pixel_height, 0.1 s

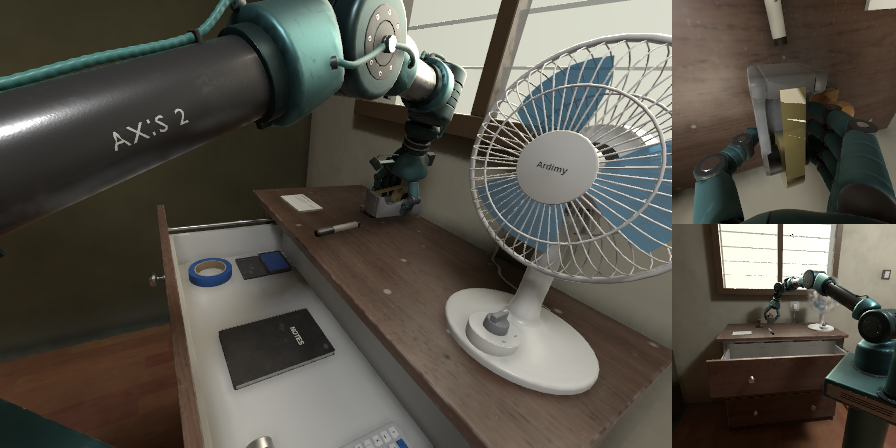R 185 238 757, -5 95 31, -45 -30 84, 54, tips 0 -38 144, 35 33 147, 12 34 146, -12 35 146, -35 35 147. Camera 513, 5 39 92, 99 -12 0

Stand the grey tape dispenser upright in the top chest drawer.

R393190300500500500486t500532490i500484497m500485497r500487498l500487498
